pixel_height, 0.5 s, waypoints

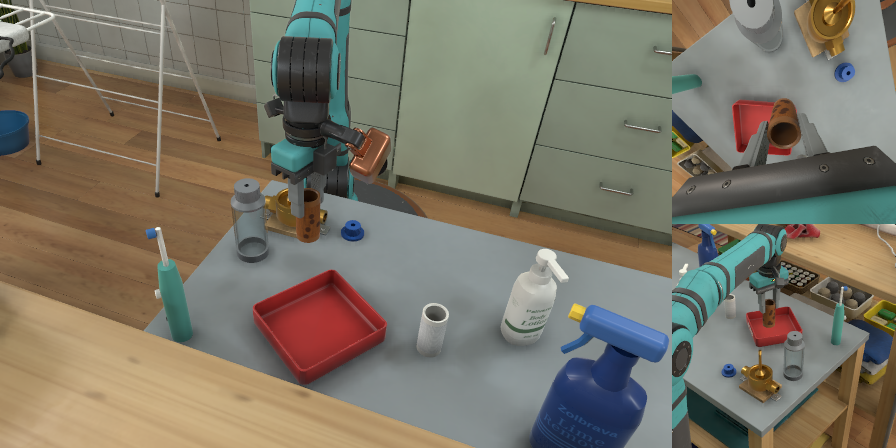R -32 530 709, 0 100 1, 60 0 80, 39. Camera 713, 2 63 78, 100 -2 0

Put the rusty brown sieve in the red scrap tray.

R318273125499500499496
